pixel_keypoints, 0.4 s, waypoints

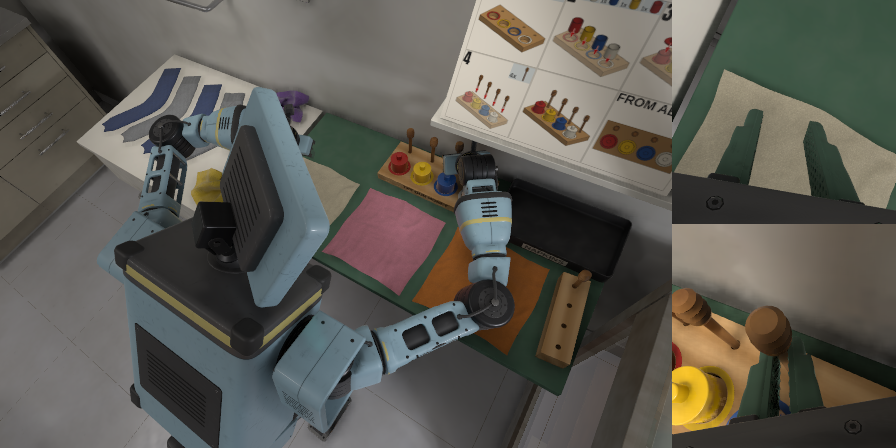R 341 -186 1128, 9 -30 95, 99 -9 -12, 9. L -93 -214 1212, 28 9 96, 93 24 -29, 34. Base. Camera 1813, -15 -50 -85

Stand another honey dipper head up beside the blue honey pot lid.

R630412505616402504624401505 L453375500 B500500500
